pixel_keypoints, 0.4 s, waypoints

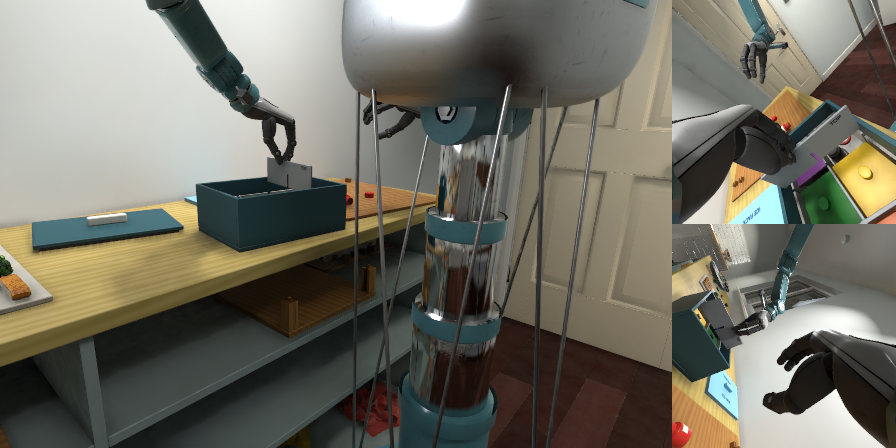R 99 -244 1077, -79 51 35, -60 -51 -61, 47, tips 15 16 124, 24 78 125, 7 78 125. L -119 -144 946, 8 93 36, -76 29 -58, 0, tips 15 -41 123, 24 -53 125, 7 -53 124. Base. Camera 1068, 2 -96 -27

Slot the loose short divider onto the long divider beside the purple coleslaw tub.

R578310500546368502530339498t500500500i500500500m500500500 L438332507442416506449413506t509454467i493526485m497524484
